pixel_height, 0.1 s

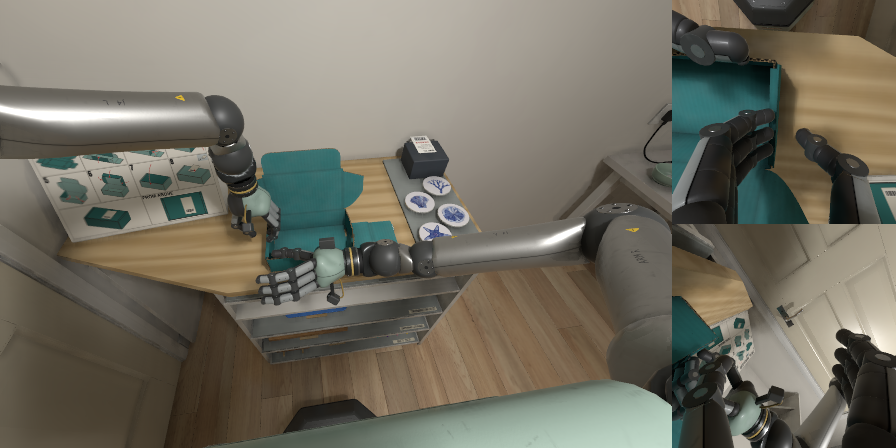R -129 482 282, -99 6 -9, 5 -46 -88, 119, tips 0 -71 145, 23 66 147, 0 66 147, -23 66 147. L -190 529 420, 2 100 1, -99 2 -12, 25, tips 0 23 145, 23 -19 145, 0 -19 145, -23 -19 145. Base. Head -8 50. Camera 609, 0 77 64, 100 0 0

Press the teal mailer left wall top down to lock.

R290262139489505492489t500503500i500490500m500490500r500490500 L259231076500499502504t500500500i500496502m500496502r500497502 B500500500 E500500
